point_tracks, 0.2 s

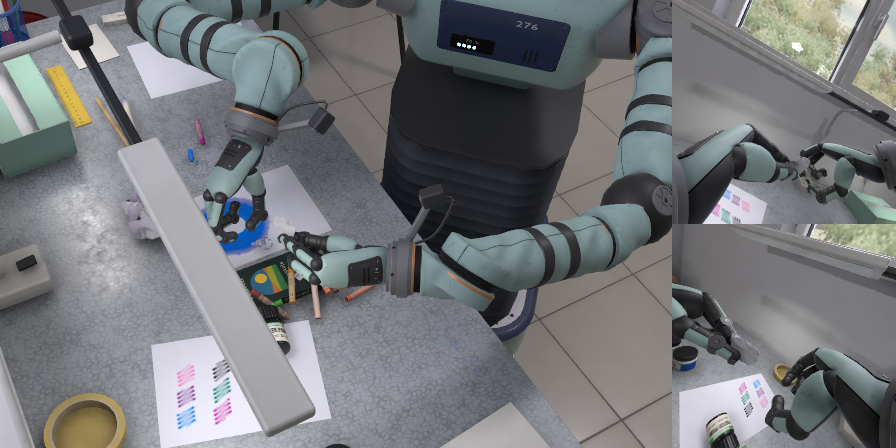R -112 15 1006, 12 87 47, -69 42 -59, 7, tips 15 26 91, 15 54 92, 6 36 62. L -50 17 960, -73 -37 58, 69 -42 59, 0, tips 13 -37 105, 13 -46 106, 5 -38 53. Camera 963, 4 -64 -77
0: (222.2, 142.9, 0.949)
1: (249.5, 230.6, 1.014)
2: (232.4, 240.3, 0.998)
3: (0.015, 0.026, 0.091)
4: (0.015, 0.054, 0.092)
5: (0.006, 0.036, 0.062)
10: (370.1, 281.0, 0.891)
11: (297.2, 233.8, 0.966)
12: (284.6, 241.4, 0.954)
13: (0.013, -0.037, 0.105)
14: (0.013, -0.046, 0.106)
15: (0.005, -0.038, 0.053)

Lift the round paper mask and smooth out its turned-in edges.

0: (222.0, 143.0, 0.949)
1: (249.1, 230.8, 1.014)
2: (232.3, 240.3, 0.998)
5: (0.006, 0.037, 0.062)
10: (367.6, 252.9, 0.881)
11: (294.4, 207.1, 0.956)
12: (281.5, 214.3, 0.944)
13: (0.017, -0.071, 0.085)
14: (0.022, -0.010, 0.084)
